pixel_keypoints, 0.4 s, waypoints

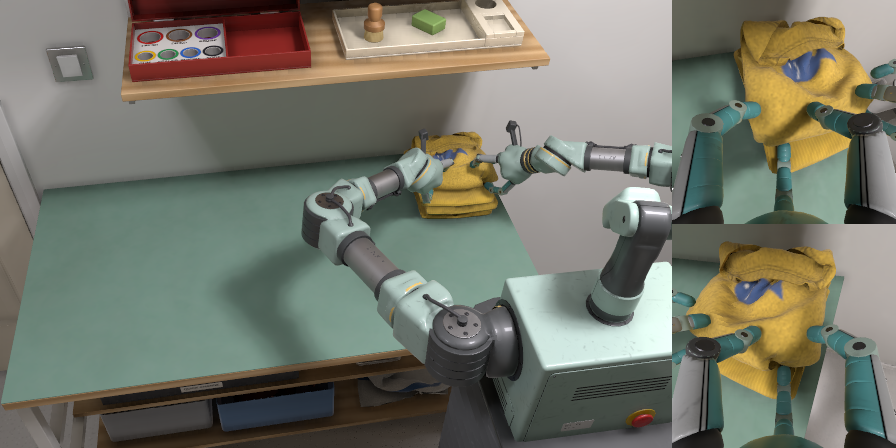R 377 -136 1727, -47 6 88, 84 32 43, 60, tips 0 -38 147, 33 19 147, -33 19 147. L 233 -119 1709, 27 -1 96, 84 -48 -24, 60, tips 0 38 147, 33 -19 147, -32 -19 146. Base. Camera 1993, 1 -71 -70

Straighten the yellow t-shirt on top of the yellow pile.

R681407501637410502658424500t500502500i498499500m502499500 L585422502605415503579437502t500498500i498501500m502501501
